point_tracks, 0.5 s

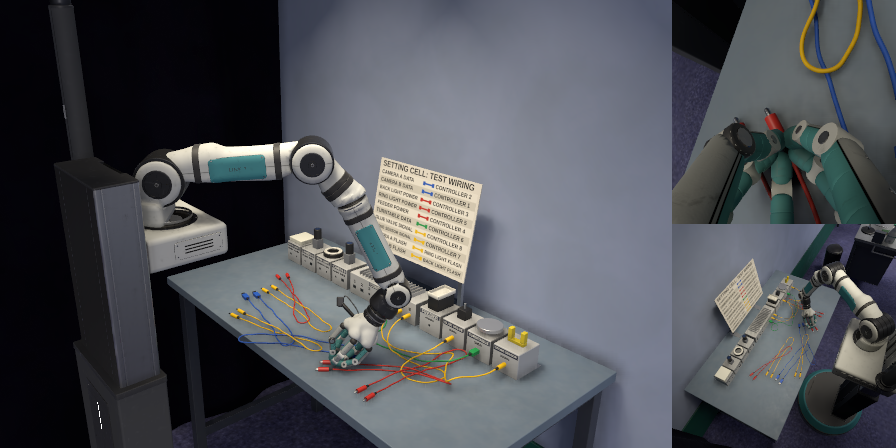R 1 359 1676, -61 74 27, 79 57 21, 6, tips 0 -11 146, 12 -4 147, 8 8 145, -8 8 146, -12 -4 146. Base. Camera 1748, 0 -94 -34
0: (363.6, 326.3, 1.643)
1: (331.6, 355.1, 1.673)
2: (339.3, 360.3, 1.678)
3: (0.000, -0.011, 0.146)
4: (0.012, -0.004, 0.147)
5: (0.008, 0.008, 0.145)
6: (-0.008, 0.008, 0.146)
7: (-0.012, -0.004, 0.146)
base: (0.000, 0.000, 0.000)

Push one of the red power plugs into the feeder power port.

0: (363.4, 326.8, 1.643)
1: (332.2, 356.1, 1.674)
2: (338.1, 360.1, 1.678)
3: (0.000, -0.006, 0.144)
4: (0.004, -0.001, 0.142)
5: (0.003, 0.005, 0.142)
6: (-0.003, 0.004, 0.143)
7: (-0.005, -0.001, 0.142)
